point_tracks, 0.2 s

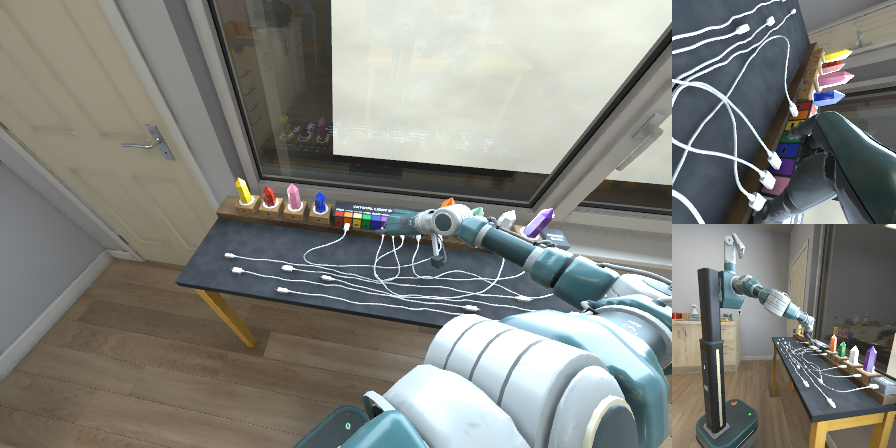R 188 31 775, 9 20 98, -99 -12 11, 67, tips 15 -9 124, 15 102 125, 6 44 74, -10 41 66, -21 39 59. Base. Head -35 48. Camera 695, 0 -67 -75
0: (400.2, 225.6, 0.657)
1: (407.5, 234.4, 0.770)
2: (380.0, 230.9, 0.779)
3: (0.015, -0.009, 0.124)
4: (0.015, 0.102, 0.125)
5: (0.006, 0.044, 0.074)
6: (-0.010, 0.041, 0.066)
7: (-0.021, 0.039, 0.059)
base: (0.000, 0.000, 0.000)
head: (-0.608, 0.839)

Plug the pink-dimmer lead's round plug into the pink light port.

0: (400.3, 225.6, 0.657)
1: (408.1, 234.5, 0.769)
2: (379.6, 230.9, 0.779)
3: (0.016, -0.012, 0.123)
4: (0.016, 0.105, 0.124)
6: (-0.010, 0.041, 0.065)
